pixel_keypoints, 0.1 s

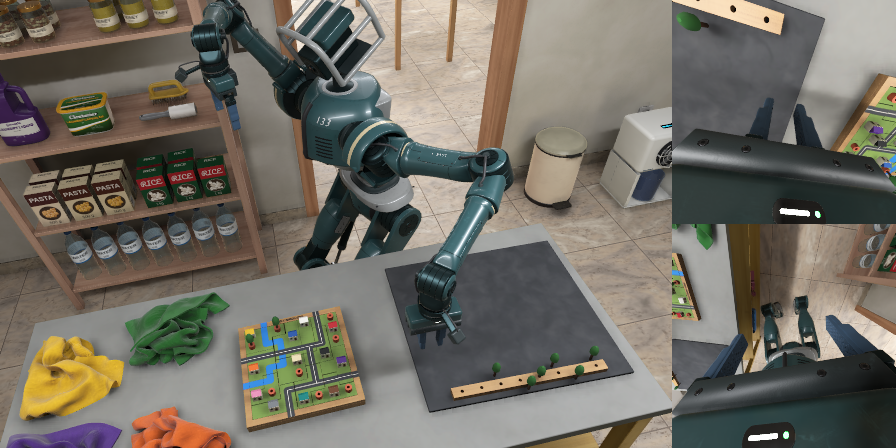R -286 -287 1329, 8 72 69, -51 -56 65, 110. L 213 263 1139, 8 72 69, -98 18 -8, 30. Base. Camera 1090, -8 -72 -69

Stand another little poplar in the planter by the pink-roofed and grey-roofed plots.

R380273500 L621631488605683489626675489 B500500500
